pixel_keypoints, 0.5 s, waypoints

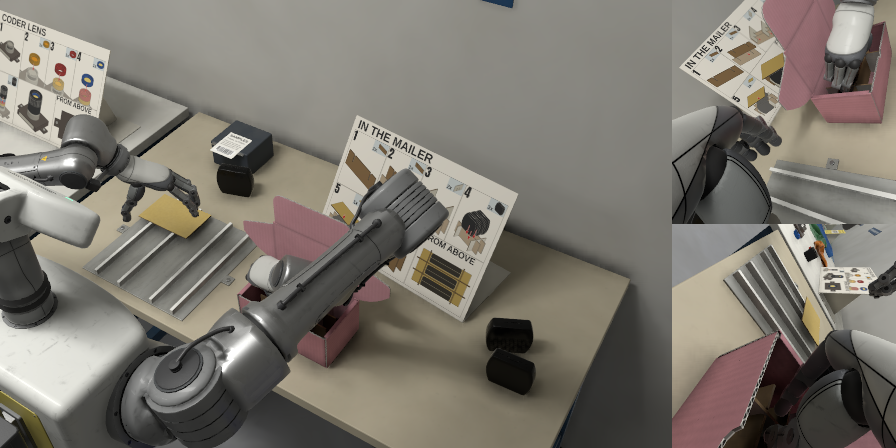R -124 146 1586, 21 41 89, -80 -46 40, 4, tips 16 36 134, 17 64 136, 6 48 80, -11 44 71. L -365 -17 1587, 1 73 68, -98 15 -15, 104, tips 8 18 128, 25 -121 130, 6 -120 131, -11 -121 127. Base. Camera 1257, -1 -73 -68

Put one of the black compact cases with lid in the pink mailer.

R419547472439582475433576473t500500500i500501500m500500500r500500499 Lt500500500i500500500m500500499r500500500
